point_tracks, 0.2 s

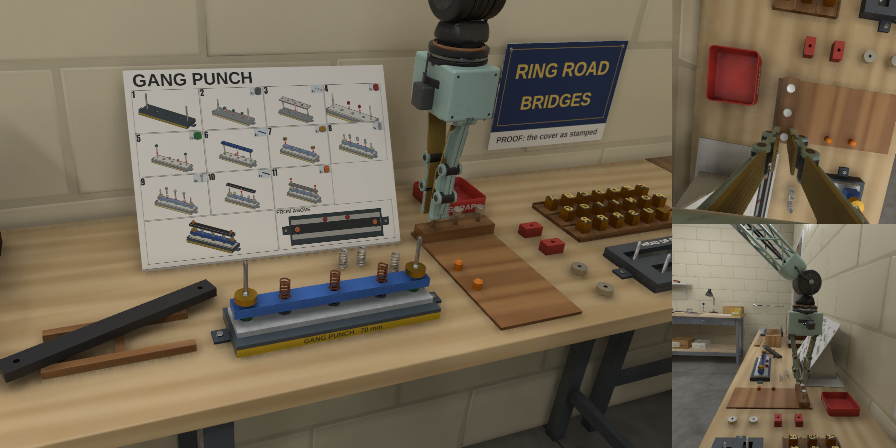R 167 -35 1050, -6 88 48, 35 47 -81, 14. Camera 533, 6 -88 -48
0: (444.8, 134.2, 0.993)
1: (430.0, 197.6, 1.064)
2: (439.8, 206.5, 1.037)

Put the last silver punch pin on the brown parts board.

0: (444.6, 135.6, 0.994)
1: (427.2, 196.4, 1.073)
2: (442.2, 210.2, 1.030)
